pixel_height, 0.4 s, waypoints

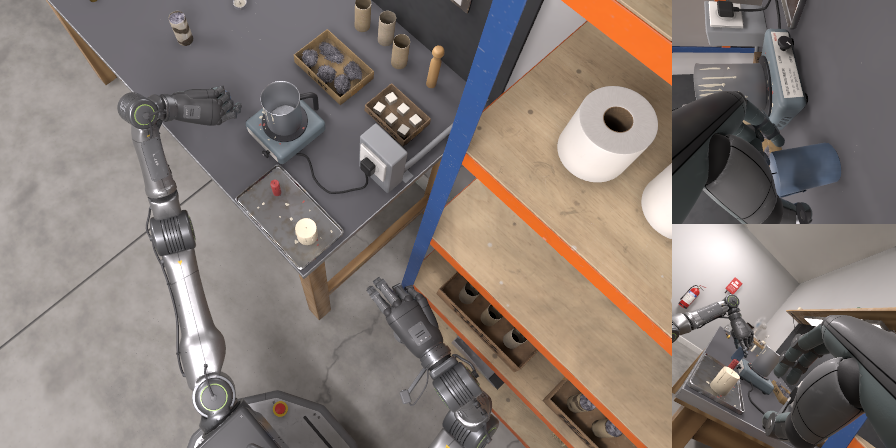R 73 1304 300, -36 67 65, -41 -74 53, 42, tips 18 26 148, 28 86 149, 7 86 149, -12 48 79, -26 46 71. L -330 1387 844, 23 64 73, -95 0 30, 50, tips 18 -9 148, 18 -102 149, 7 -52 88, -12 -48 79, -25 -46 71. Camera 1448, -2 94 34, 100 2 0

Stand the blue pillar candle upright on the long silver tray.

R381298144500500500499t499500500i500500500m500500500r500500500l501500499 L220101062500500500482t500487500i500513500m500500499r500500499l500499499
